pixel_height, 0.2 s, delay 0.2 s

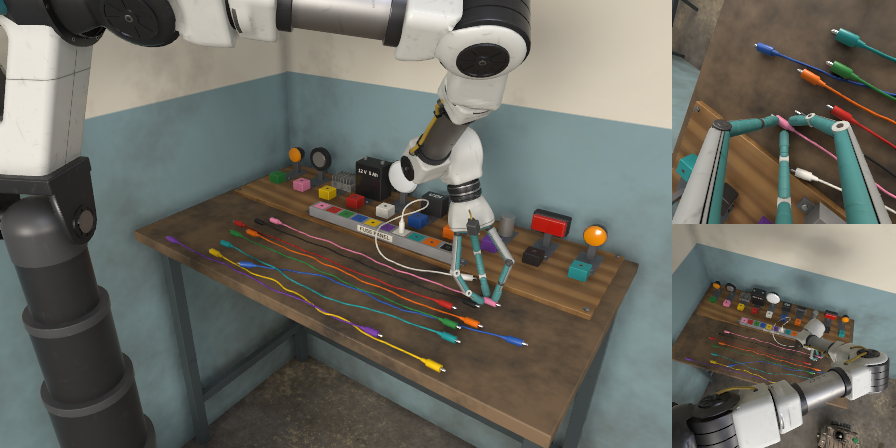R 288 590 839, 25 95 -20, -74 33 58, 17, tips 0 -15 199, 12 8 199, -13 8 199. Base. Camera 608, -1 46 89, 100 1 0

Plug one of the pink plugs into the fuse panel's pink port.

R489299011500500500501t500500500i501500500m500500500 B500500500
